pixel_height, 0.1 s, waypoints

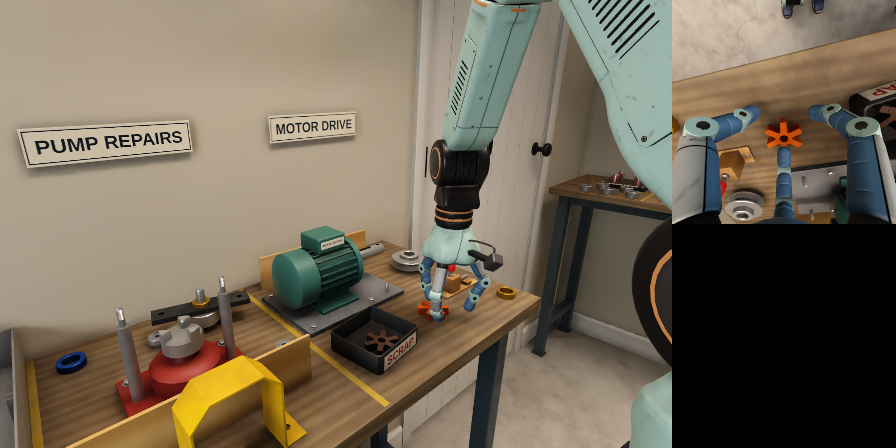R 189 353 606, -1 100 0, -100 -1 5, 63, tips 0 -39 147, 34 20 146, -34 20 146. Base. Camera 390, -1 31 95, 100 2 0

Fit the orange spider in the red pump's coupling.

R434297034500498500499t500500500i500500500m500501500 B500501500
